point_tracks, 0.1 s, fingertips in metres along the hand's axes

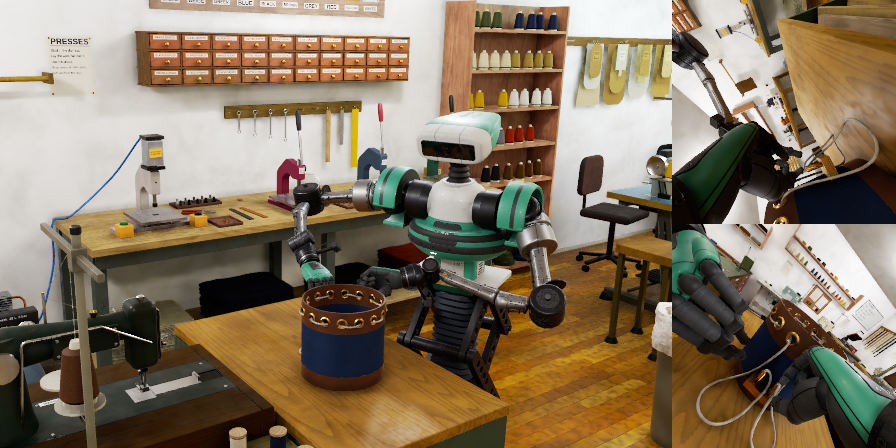R -25 234 1992, 11 99 -5, 38 -9 -92, 8, tips 15 30 125, 15 64 126, 6 44 74, -10 41 66, -21 39 60. L 65 213 2014, -75 45 -49, 62 21 -76, 7, tips 15 -31 124, 16 -63 125, 6 -43 74, -10 -40 66, -22 -39 60. Base. Camera 1708, 2 -97 -25
0: (321.1, 263.9, 1.998)
1: (324.1, 306.5, 2.005)
2: (327.9, 306.7, 1.979)
3 thumb: (0.015, 0.030, 0.125)
4 index: (0.015, 0.064, 0.126)
5 middle: (0.006, 0.044, 0.074)
6 ring: (-0.010, 0.041, 0.066)
7 little: (-0.021, 0.039, 0.060)
10: (388.1, 277.4, 2.073)
11: (361.1, 299.7, 2.004)
12: (354.9, 296.9, 2.025)
13 thumb: (0.015, -0.031, 0.124)
14 index: (0.016, -0.063, 0.125)
15 middle: (0.006, -0.043, 0.074)
16 ring: (-0.010, -0.040, 0.066)
17 little: (-0.022, -0.039, 0.060)
base: (0.000, 0.000, 0.000)

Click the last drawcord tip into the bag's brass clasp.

0: (321.0, 267.2, 2.001)
1: (324.0, 309.7, 2.008)
2: (327.7, 310.0, 1.982)
3 thumb: (0.015, 0.030, 0.124)
4 index: (0.015, 0.062, 0.126)
10: (388.0, 277.5, 2.072)
11: (361.0, 299.9, 2.004)
12: (354.7, 297.0, 2.025)
14 index: (0.015, -0.062, 0.125)
17 little: (-0.021, -0.039, 0.060)
